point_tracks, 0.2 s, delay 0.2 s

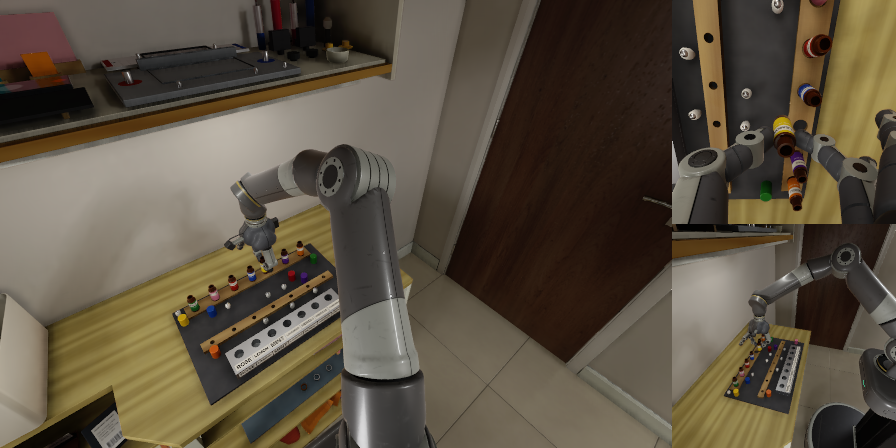R -232 118 983, -5 72 69, -63 -55 54, 18, tips 0 -21 176, 30 104 172, 0 20 178, -30 100 174. Base. Camera 841, 0 -76 -65
0: (258.0, 233.7, 0.901)
1: (265.7, 263.6, 0.973)
2: (259.7, 256.3, 0.993)
3: (0.000, -0.021, 0.176)
4: (0.030, 0.104, 0.172)
5: (0.000, 0.020, 0.178)
6: (-0.030, 0.100, 0.174)
base: (0.000, 0.000, 0.000)

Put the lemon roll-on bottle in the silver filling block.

0: (251.4, 262.0, 0.814)
1: (259.4, 291.1, 0.890)
2: (254.9, 286.1, 0.902)
3: (0.000, -0.012, 0.173)
4: (0.030, 0.100, 0.174)
5: (0.000, 0.005, 0.173)
6: (-0.030, 0.096, 0.176)
